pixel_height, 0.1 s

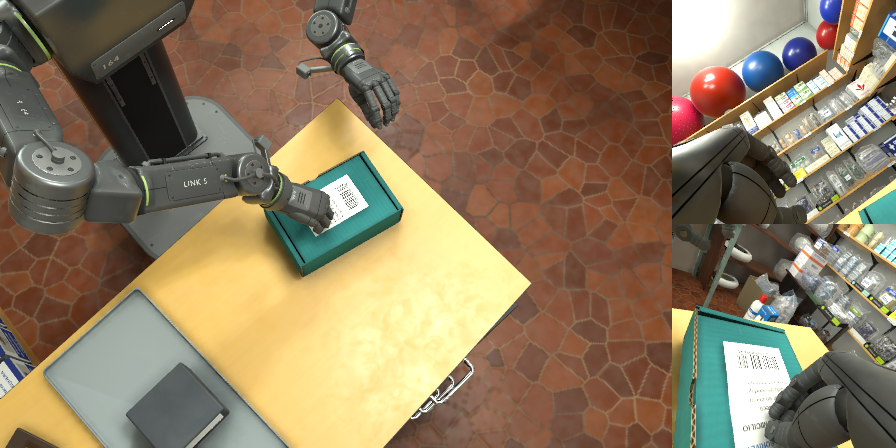R -26 1106 439, 9 99 7, 98 -7 -20, 2, tips 13 32 104, 17 47 105, 4 46 105, -11 48 102, -24 49 91. L 85 1040 587, 37 55 -75, -36 83 43, 16, tips 13 -25 104, 18 -54 105, 3 -53 106, -11 -54 102, -23 -56 92. Base. Camera 1184, 1 94 35, 100 -1 0

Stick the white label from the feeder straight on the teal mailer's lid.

R316208082500500500510t500494501i500500500m499507504r500500500l500500500 L376121144500500500501t500501500i500500500m500500500r500500500l500500500
